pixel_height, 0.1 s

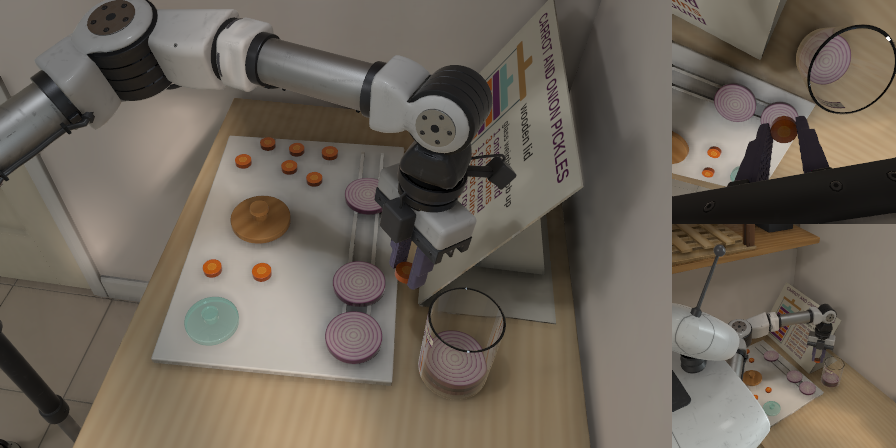R 82 563 431, -9 99 -6, 53 0 -85, 26. Base. Camera 717, 0 75 66, 100 1 0

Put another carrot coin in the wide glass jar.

R444290156499506500492
